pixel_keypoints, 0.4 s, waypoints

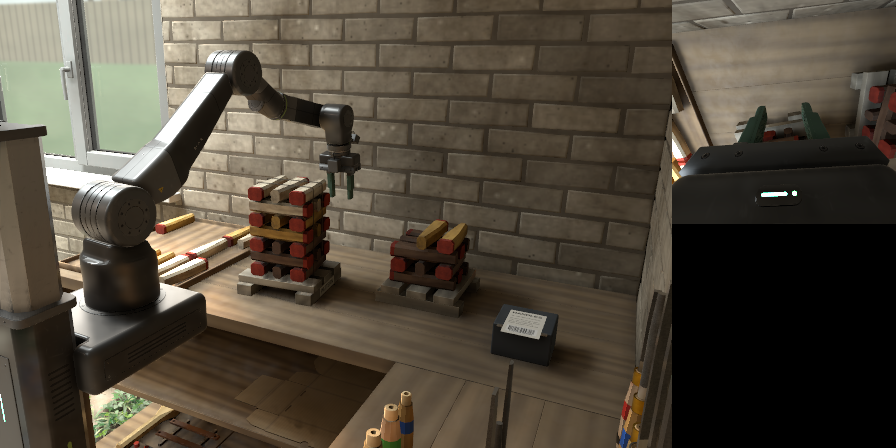R 16 -89 1693, 5 92 38, 89 13 -44, 47. Base. Camera 625, 1 -96 -29

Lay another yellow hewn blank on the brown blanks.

R463405556456459552476463553 B500500500
